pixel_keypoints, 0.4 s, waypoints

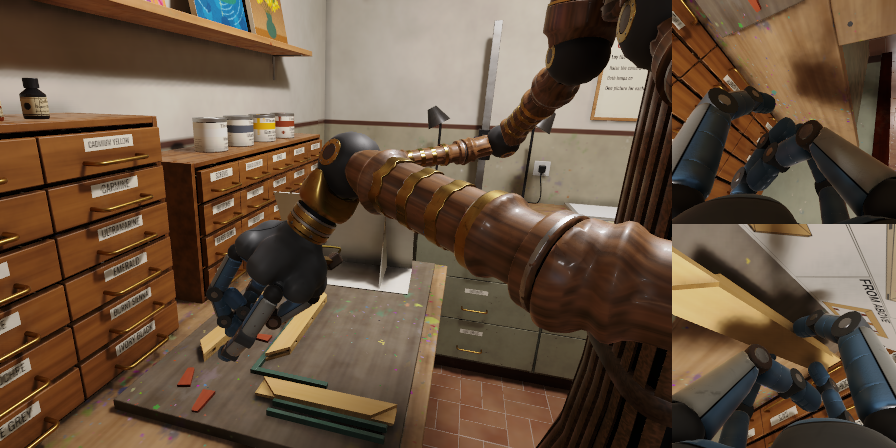R 47 47 1451, -37 86 36, -89 -43 12, 6, tips 0 34 122, 28 0 179, 0 60 179, -27 0 180. L -142 154 566, -57 80 19, 82 52 24, 0, tips 0 -33 118, 27 0 179, 0 4 158, -27 0 179. Base. Camera 1423, 2 -96 -29

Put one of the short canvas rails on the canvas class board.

R535447472525498469515491467t500500500i493500497m500500500r507500497 L443564500t500498504i500500500m500509493r500500501 B500500500
